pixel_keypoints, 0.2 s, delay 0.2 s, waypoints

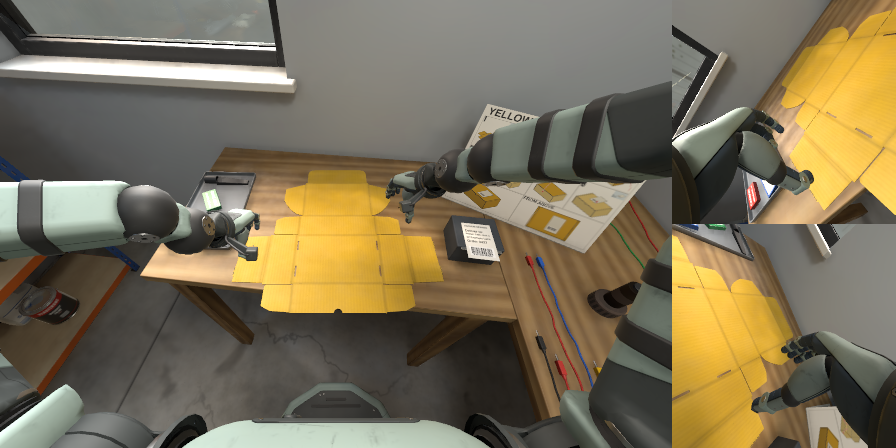R 149 -43 591, 0 62 79, -37 -73 58, 73, tips 13 -4 105, 18 81 106, 3 84 105, -10 84 102. L -192 37 570, 1 58 81, -15 80 -58, 43, tips 13 0 102, 13 -74 100, 5 -37 62, -9 -34 55. Base. Head 0 52. Camera 623, 0 -62 -78

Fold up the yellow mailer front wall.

R545439575552505583524479546t500503500i500500500m500496500r500496500 L457516566461568569469540550t500490490i500504492m500500500r500500500 B500500500
